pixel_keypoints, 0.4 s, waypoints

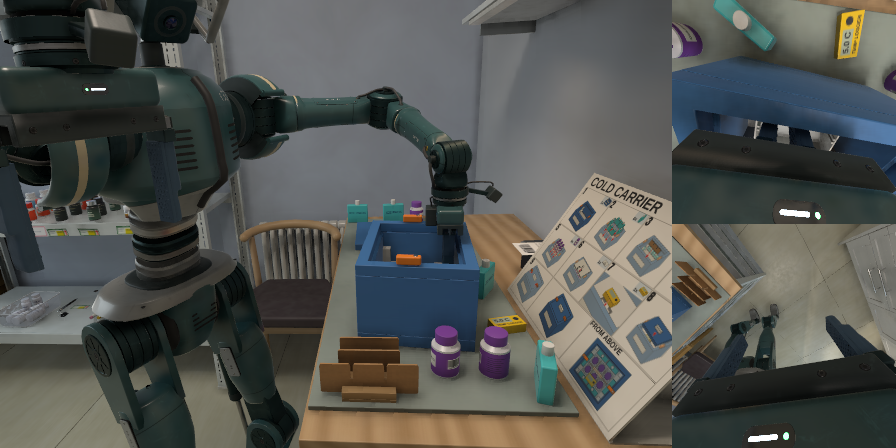R -186 3 333, 5 95 31, -49 29 -82, 110. L 227 73 826, 6 95 31, -21 32 -92, 15. Base. Camera 445, -5 -95 -31

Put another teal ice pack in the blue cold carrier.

R237271500 L612469501610561495610548507 B500500500
